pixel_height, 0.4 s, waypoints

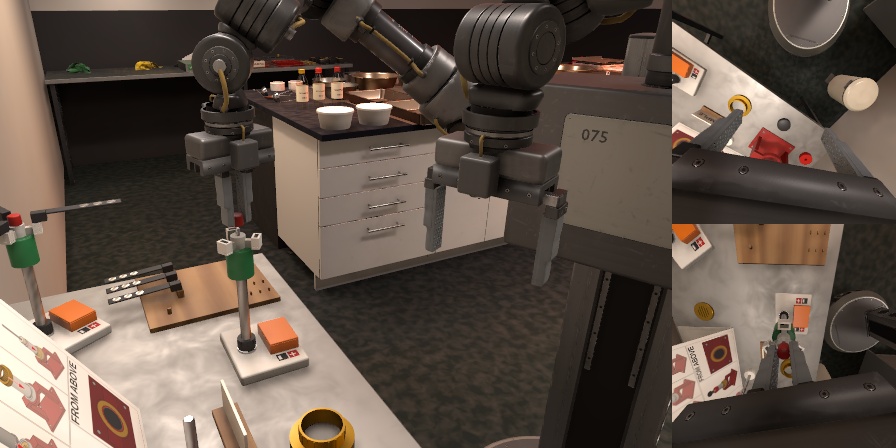R -142 274 688, 0 100 0, 75 0 66, 16. L 156 242 492, 0 100 0, 76 0 -65, 110. Base. Camera 522, 0 39 92, 100 0 0

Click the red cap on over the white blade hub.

R236218242500500500484 L483253280 B500500500
